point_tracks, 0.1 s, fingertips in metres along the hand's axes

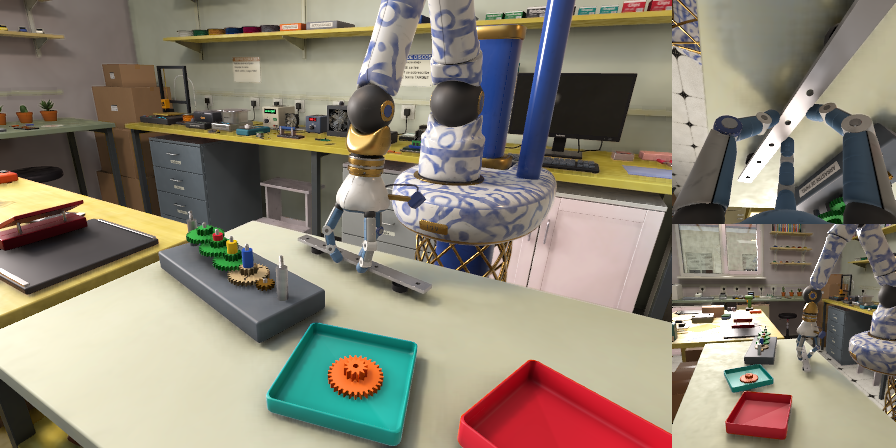R 39 57 693, -7 95 31, -70 18 -69, 39, tips 0 -14 145, 27 21 147, -27 21 147. Camera 327, 1 -93 -36
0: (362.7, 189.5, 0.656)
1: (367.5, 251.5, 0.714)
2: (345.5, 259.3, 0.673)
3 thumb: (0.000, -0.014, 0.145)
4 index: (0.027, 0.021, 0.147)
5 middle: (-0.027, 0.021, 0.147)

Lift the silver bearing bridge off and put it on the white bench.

0: (362.5, 191.2, 0.657)
1: (364.7, 254.0, 0.709)
2: (348.3, 259.9, 0.679)
3 thumb: (0.000, -0.002, 0.139)
4 index: (0.027, 0.014, 0.146)
5 middle: (-0.027, 0.015, 0.146)
